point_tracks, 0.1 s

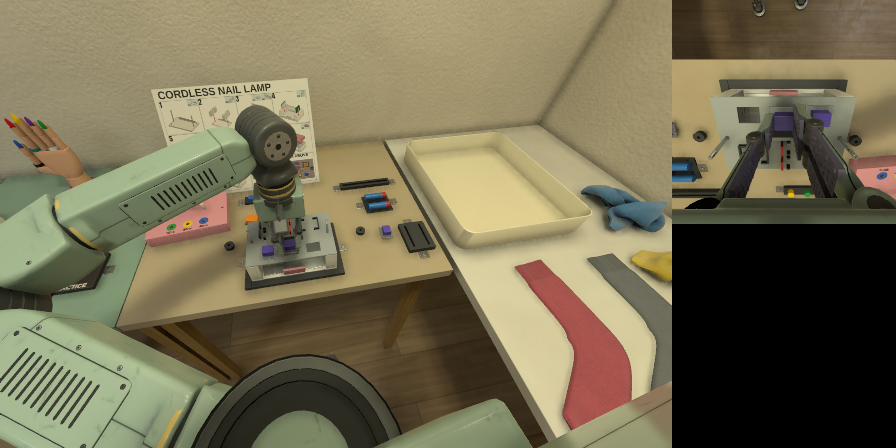R -101 37 558, 0 67 75, -98 13 -12, 23. Base. Camera 546, 0 -66 -75
0: (279.1, 199.6, 0.469)
1: (297.9, 239.0, 0.561)
2: (277.9, 241.8, 0.556)
base: (0.000, 0.000, 0.000)

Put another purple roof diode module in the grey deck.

0: (279.2, 199.2, 0.472)
1: (292.8, 240.0, 0.561)
2: (283.4, 241.3, 0.559)
